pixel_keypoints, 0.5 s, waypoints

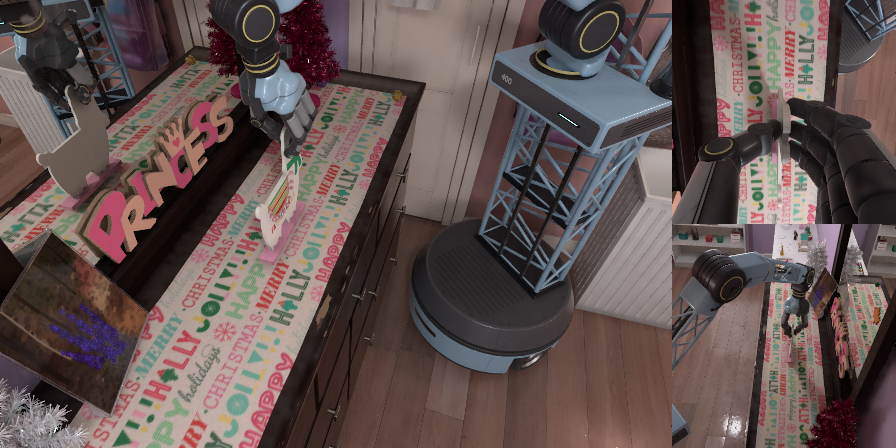R -98 -177 932, 15 52 84, 94 20 -29, 1, tips 0 -13 175, 30 10 178, 0 11 178, -30 11 178. Camera 779, 0 -69 -72

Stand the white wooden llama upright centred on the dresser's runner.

R436311510448376508454378510t500525487i500487495m500486494r500486493
